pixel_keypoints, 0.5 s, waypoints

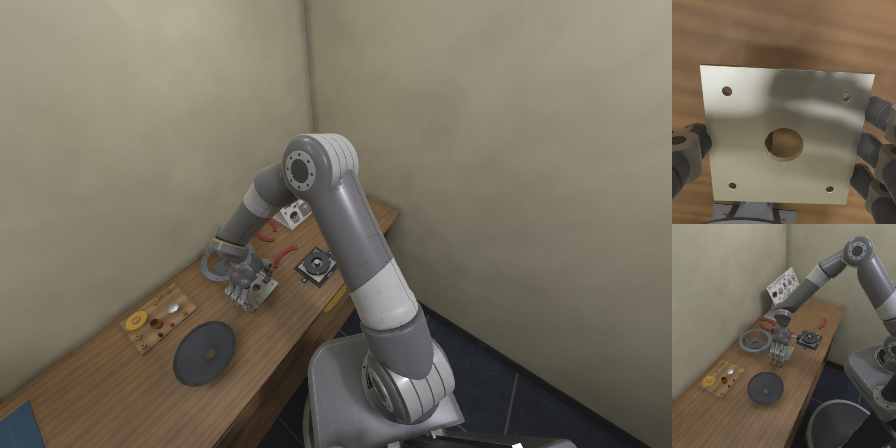R -295 231 841, -1 66 75, -53 63 -56, 109, tips 0 -67 176, 30 66 178, 0 66 178, -30 66 179. Base. Camera 864, 0 -66 -75

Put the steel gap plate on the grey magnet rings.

R464521559477535544457564562t500534497i500481500m500480500r500482500 B500500500
